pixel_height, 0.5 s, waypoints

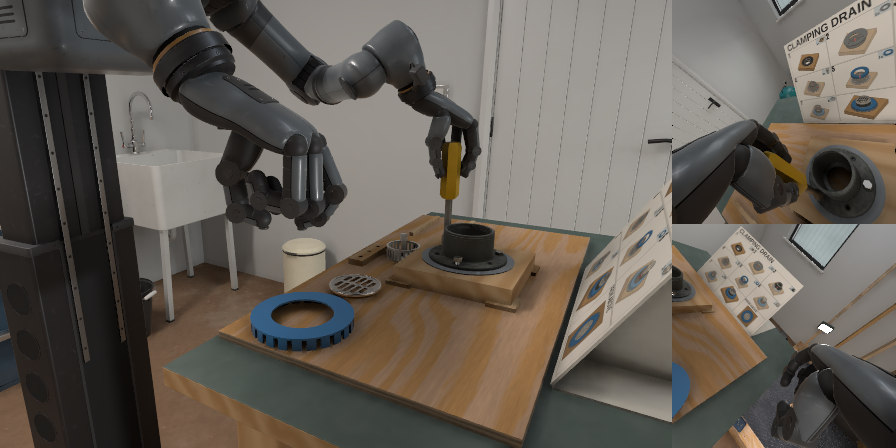R -48 115 388, 0 100 0, 96 0 -27, 9, tips 17 29 107, 25 64 109, 6 44 75, -13 40 67. L 199 125 798, 1 100 -1, -96 1 -28, 26, tips 17 -25 124, 25 -68 125, 6 -67 125, -13 -40 66. Base. Camera 319, 0 27 96, 100 0 0

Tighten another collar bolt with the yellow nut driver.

R281229204500500500501t500500500i500500500m500500500r500500500 L449168192502586500481t502477493i499512497m500513495r500500497 B500500500
